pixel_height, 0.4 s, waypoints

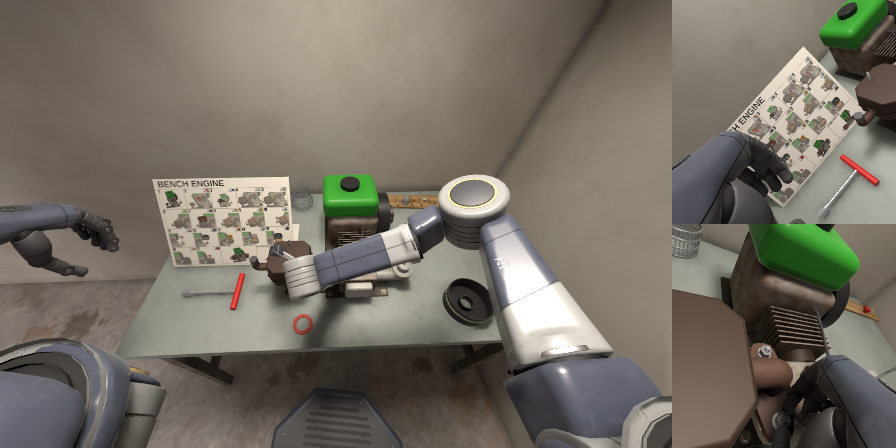R -18 572 317, -6 100 3, 57 1 82, 5, tips 18 32 106, 18 61 108, 6 43 73, -10 40 65, -21 39 59. L -412 318 218, 1 100 0, -25 0 -97, 35, tips 15 -22 124, 21 -72 126, 4 -72 125, -13 -73 121, -28 -74 110. Base. Head 5 47. Camera 679, 0 73 68, 100 0 0

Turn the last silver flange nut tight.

R329278108500493500495t500506498i501494497m500500496r500501497l500501498 L093256362t500500501i500500500m500500500r500500500l499501500 B500500500
